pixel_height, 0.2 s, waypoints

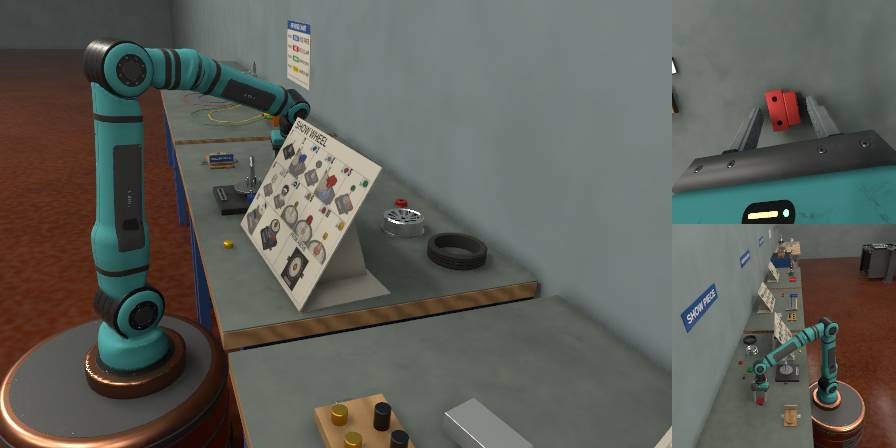R -146 515 1680, -12 91 41, 96 0 28, 59. Base. Camera 535, 2 40 92, 100 -4 0

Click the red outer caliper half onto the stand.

R286162020500500500472
